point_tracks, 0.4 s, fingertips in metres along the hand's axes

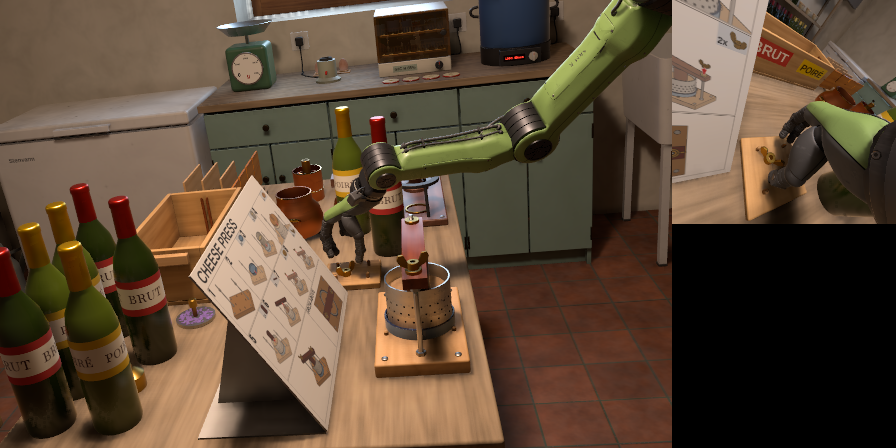R 20 60 1433, 12 92 37, -74 -17 65, 54, tips 15 12 124, 23 81 126, 6 81 126, -10 40 66. Base. Camera 1408, -12 -92 -37
0: (337.7, 197.5, 1.389)
1: (358.5, 256.3, 1.409)
2: (331.2, 249.2, 1.457)
3 thumb: (0.015, 0.012, 0.124)
4 index: (0.023, 0.081, 0.126)
5 middle: (0.006, 0.081, 0.126)
6 ring: (-0.010, 0.040, 0.066)
base: (0.000, 0.000, 0.000)

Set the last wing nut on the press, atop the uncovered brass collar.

0: (337.3, 197.8, 1.388)
1: (357.1, 256.2, 1.411)
2: (332.1, 249.7, 1.455)
3 thumb: (0.015, 0.017, 0.124)
4 index: (0.023, 0.077, 0.126)
5 middle: (0.006, 0.076, 0.126)
6 ring: (-0.010, 0.040, 0.065)
